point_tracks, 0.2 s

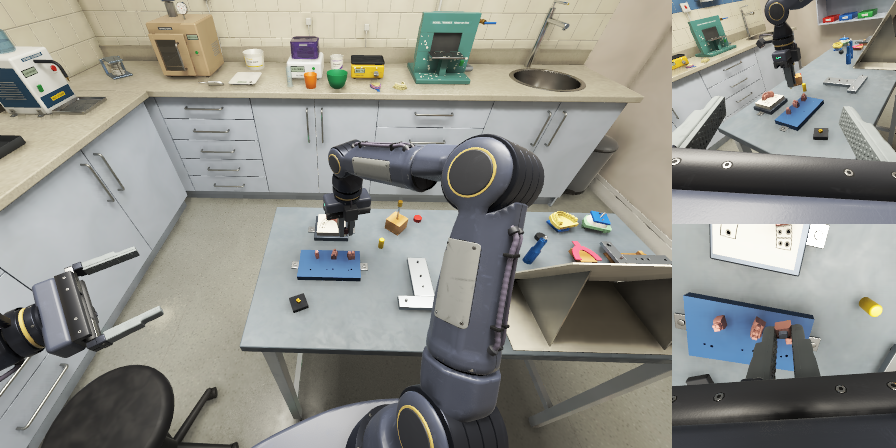R 26 19 762, 0 71 70, 97 -17 18, 14. L -322 97 464, 79 -38 48, 57 75 -35, 110. Base. Camera 643, 0 -71 -70
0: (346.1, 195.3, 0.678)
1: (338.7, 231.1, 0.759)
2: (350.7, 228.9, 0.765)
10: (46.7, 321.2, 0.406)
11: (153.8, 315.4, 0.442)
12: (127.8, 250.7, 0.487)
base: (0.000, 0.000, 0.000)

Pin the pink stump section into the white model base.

0: (342.1, 183.1, 0.715)
1: (337.8, 217.7, 0.798)
2: (344.7, 216.7, 0.801)
10: (46.8, 321.2, 0.406)
11: (153.8, 315.3, 0.442)
12: (127.8, 250.6, 0.487)
